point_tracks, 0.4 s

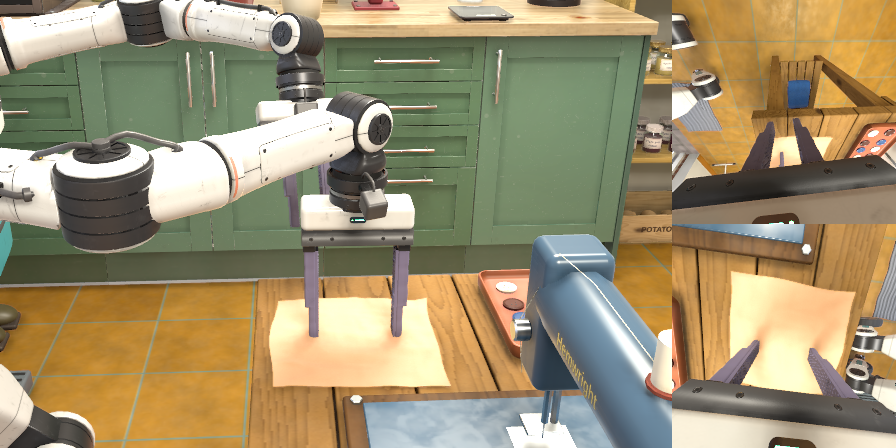R 24 125 999, 0 92 40, -100 1 -4, 90. L -36 -9 1153, 8 100 0, 98 -8 18, 35. Camera 1325, 0 -92 -40
0: (355.4, 235.6, 0.952)
1: (398.5, 323.5, 1.001)
2: (309.6, 325.0, 0.997)
10: (303.2, 132.8, 1.153)
11: (328.6, 215.3, 1.158)
12: (290.7, 218.2, 1.148)

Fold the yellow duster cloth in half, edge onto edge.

0: (336.3, 226.5, 0.981)
1: (378.4, 309.8, 1.036)
2: (292.8, 315.5, 1.023)
10: (303.4, 132.9, 1.153)
11: (328.8, 215.4, 1.158)
12: (290.9, 218.3, 1.148)
